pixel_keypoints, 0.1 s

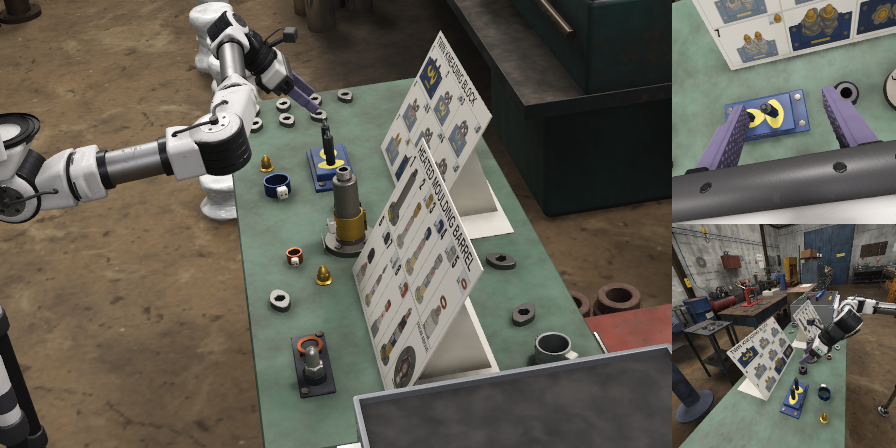R -54 -258 2171, 71 53 46, 15 52 -84, 70. Base. Camera 1166, -10 -84 -54

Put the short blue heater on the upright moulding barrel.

R430263500468302502476330500 B500500500
